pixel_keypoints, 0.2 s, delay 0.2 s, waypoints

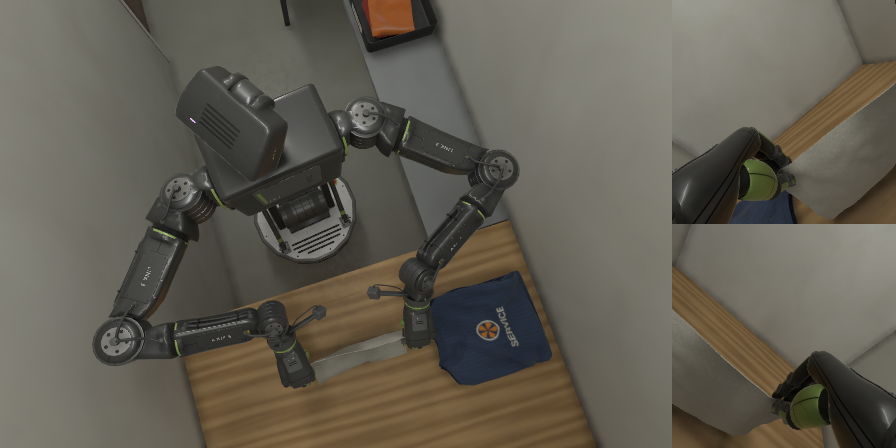R -71 372 911, 8 42 90, 36 83 -42, 0, tips 16 38 125, 22 50 126, 5 45 124, -13 47 122, -28 49 109. L 184 293 931, 1 42 91, -14 -90 42, 0, tips 17 -42 125, 24 -53 126, 6 -47 126, -13 -47 122, -28 -49 109. Base. Camera 1218, 0 -13 -99

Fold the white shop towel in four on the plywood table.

R460687534467685532471701529t504538480i496478489m500493496r500500500l500500500 L572636532562640530564651531t503463480i495521490m499511494r500500500l500499500 B500499499
